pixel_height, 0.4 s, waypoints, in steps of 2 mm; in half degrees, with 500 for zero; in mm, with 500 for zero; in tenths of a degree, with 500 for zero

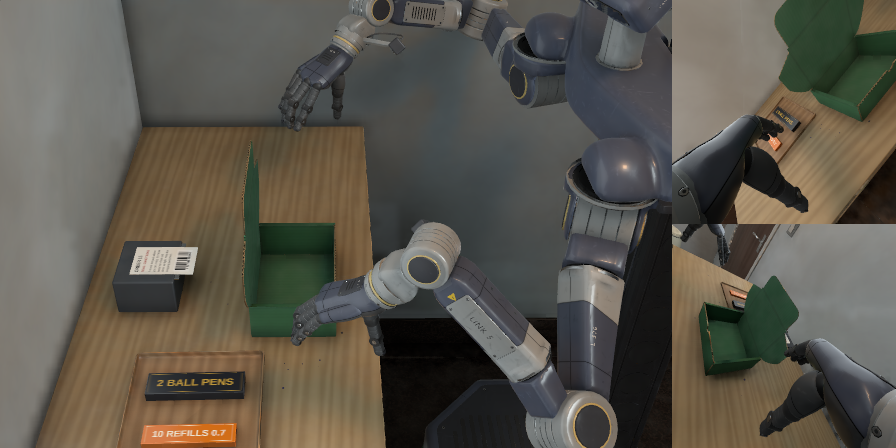R -35 811 1362, -18 97 -13, -67 -22 -71, 96, tips 15 -12 123, 21 106 124, 4 106 125, -13 107 122, -28 104 102. L 10 881 845, -5 100 -1, 95 5 -31, 96, tips 15 12 123, 21 -106 124, 4 -106 125, -13 -107 122, -28 -104 102. Base. Camera 1830, 0 62 79, 100 0 0

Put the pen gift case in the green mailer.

R316118510t500500500i500500500r500500500 L313346456492551489500 B500500500
